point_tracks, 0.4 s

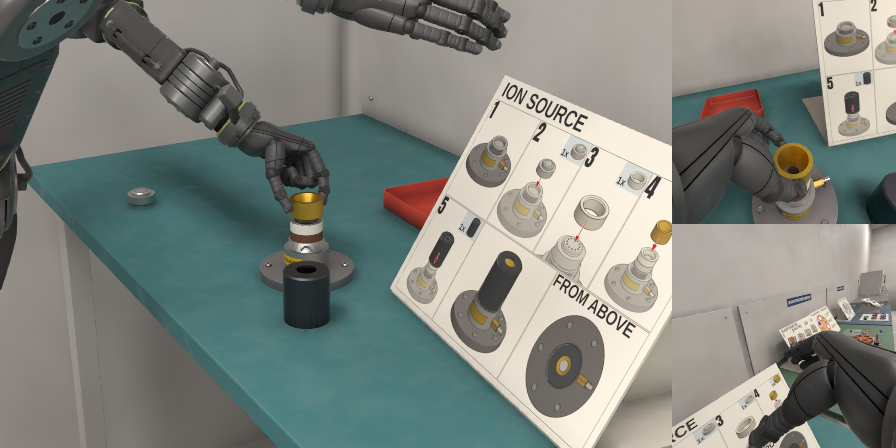R 107 -179 970, 67 38 64, 68 3 -74, 81, tips 13 -10 103, 18 89 104, 3 90 105, -11 90 102, -24 88 86. L -38 -31 1373, 30 94 -17, -86 19 -47, 23, tips 12 -13 105, 14 -61 105, 5 -37 57, -8 -34 51, -17 -33 47. Base. Camera 575, 0 -93 -37
0: (367.0, -47.0, 0.893)
1: (413.3, 29.8, 1.007)
2: (497.9, 18.4, 0.933)
3: (0.013, -0.010, 0.103)
4: (0.018, 0.089, 0.104)
5: (0.003, 0.090, 0.105)
6: (-0.011, 0.090, 0.102)
7: (-0.024, 0.088, 0.086)
10: (277.6, 112.5, 1.394)
11: (290.1, 201.9, 1.363)
12: (319.6, 195.9, 1.383)
13: (0.012, -0.013, 0.105)
14: (0.014, -0.061, 0.105)
15: (0.005, -0.037, 0.057)
16: (-0.008, -0.034, 0.051)
17: (-0.017, -0.033, 0.047)
base: (0.000, 0.000, 0.000)

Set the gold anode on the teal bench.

0: (366.4, -47.0, 0.893)
1: (412.8, 29.6, 1.006)
2: (497.3, 18.1, 0.932)
10: (277.4, 105.0, 1.391)
11: (295.1, 193.4, 1.363)
12: (314.3, 189.6, 1.376)
13: (0.014, -0.035, 0.100)
14: (0.016, -0.041, 0.099)
15: (0.005, -0.037, 0.054)
16: (-0.009, -0.034, 0.049)
17: (-0.017, -0.034, 0.043)
